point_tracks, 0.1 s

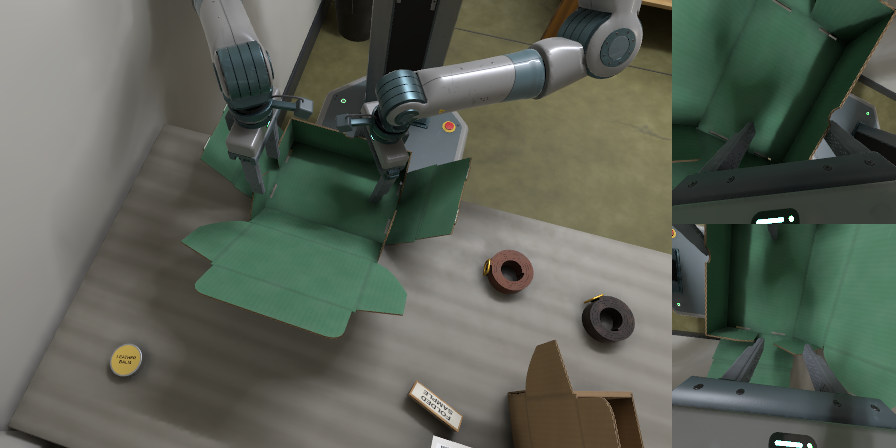R -135 -104 883, -2 44 90, -29 86 -42, 73. L 65 -110 982, -15 36 92, -30 -90 30, 110. Base. Camera 1686, 0 -38 -92
0: (256.0, 130.3, 0.775)
1: (272.9, 149.7, 0.902)
2: (256.0, 188.9, 0.863)
10: (379.2, 141.8, 0.872)
11: (356.0, 145.3, 1.002)
12: (375.7, 198.2, 0.962)
base: (0.000, 0.000, 0.000)

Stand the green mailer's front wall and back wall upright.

0: (262.3, 122.8, 0.795)
1: (280.0, 137.3, 0.923)
2: (264.5, 176.9, 0.892)
10: (379.2, 145.9, 0.880)
11: (355.7, 146.9, 1.009)
12: (375.3, 199.9, 0.974)
